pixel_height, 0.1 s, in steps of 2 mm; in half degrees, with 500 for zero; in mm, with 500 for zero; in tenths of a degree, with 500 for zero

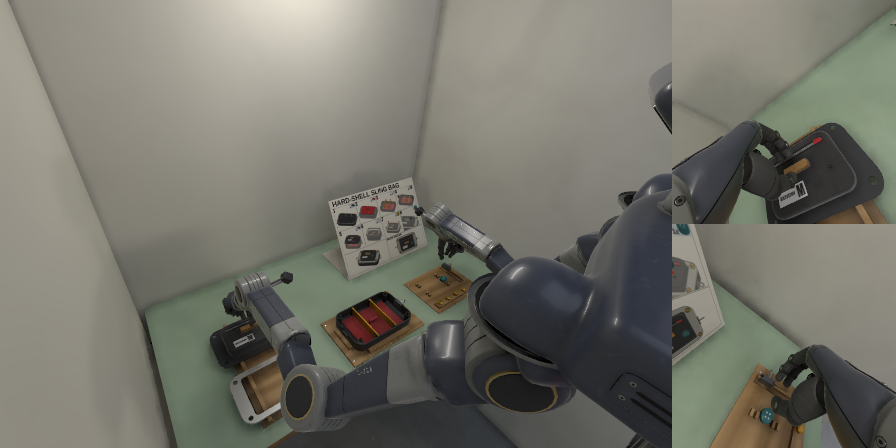R 425 727 967, 0 100 0, 83 0 56, 20, tips 15 29 124, 24 65 125, 6 64 125, -10 40 66, -21 40 59. L -229 728 651, 0 100 0, 60 0 -80, 20, tips 15 -30 124, 24 -64 125, 6 -65 126, -10 -40 66, -21 -39 60. Base. Camera 1623, 1 53 85, 100 -3 0

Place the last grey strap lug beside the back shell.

R447256436501500500501t500500500m500500500r500500500l500500500 L248317447500500500501t500500500i500500500m500500500r500500500l501500499 B500500500
